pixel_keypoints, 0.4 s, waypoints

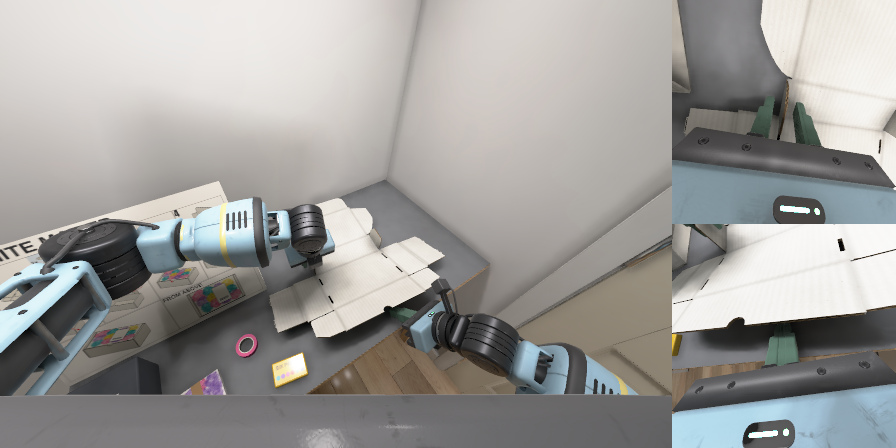R 146 216 549, -52 9 85, 80 -30 52, 0. L -68 101 616, -6 45 89, 92 -32 23, 28. Base. Head 0 47. Camera 566, 0 -68 -73

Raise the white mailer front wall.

R603652500 L478521422487545433475552439 B500500500
